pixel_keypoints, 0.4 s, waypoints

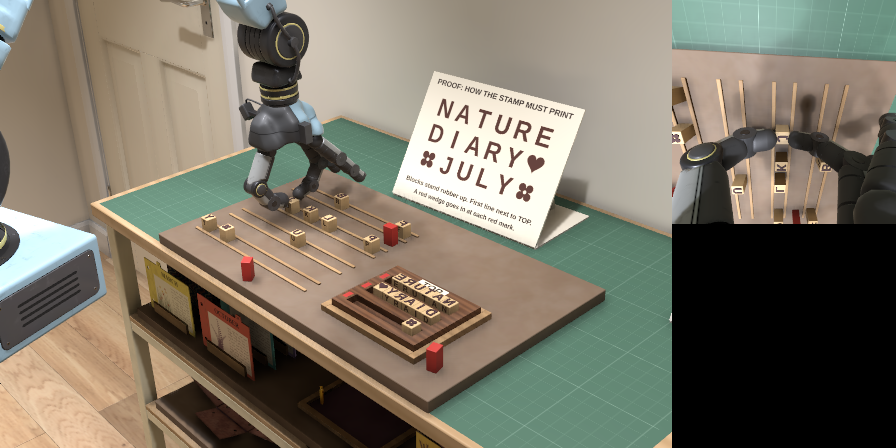R -72 -39 1518, 8 88 48, 76 -36 54, 13, tips 0 -21 158, 30 121 160, 0 15 160, -30 123 159. Camera 695, -5 -89 -46

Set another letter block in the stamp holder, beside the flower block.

R447347492449453494461444492t500502499i500493505m500496500r500492506
